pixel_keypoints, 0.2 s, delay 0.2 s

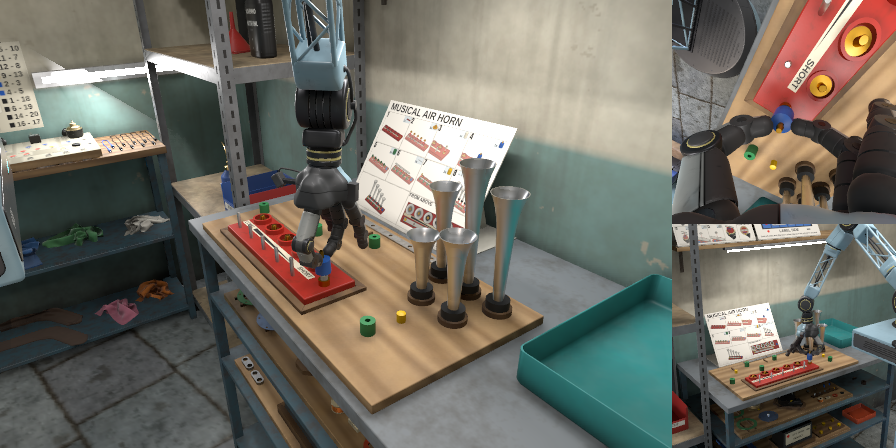R -24 63 896, -2 94 35, 47 -30 83, 21, tips 0 -26 159, 30 113 166, 0 19 161, -30 107 170. Base. Camera 523, -4 -91 -42

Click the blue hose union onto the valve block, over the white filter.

R489457505483555509491548495t500515491i500491506m500479488r500496503
